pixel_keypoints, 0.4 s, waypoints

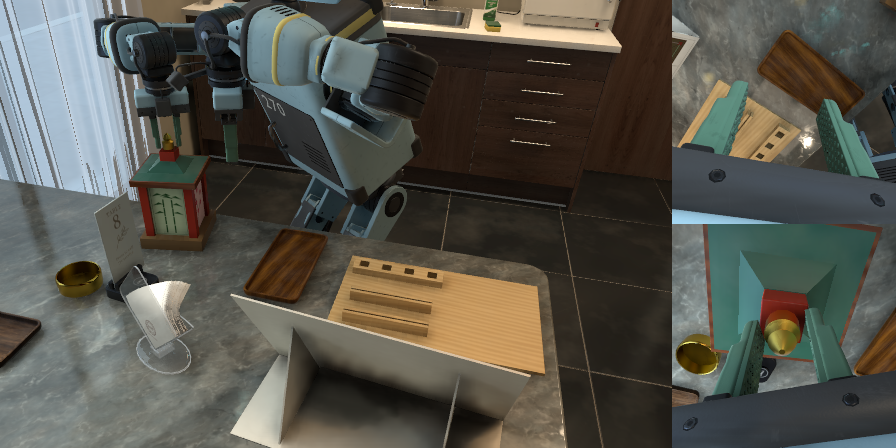R -386 -190 1272, -3 84 54, 95 -15 28, 34. L -191 -141 1015, -3 85 53, -17 -53 83, 56. Base. Camera 783, 3 -85 -53

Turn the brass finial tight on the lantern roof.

R325300500321378499345374500 L391289500
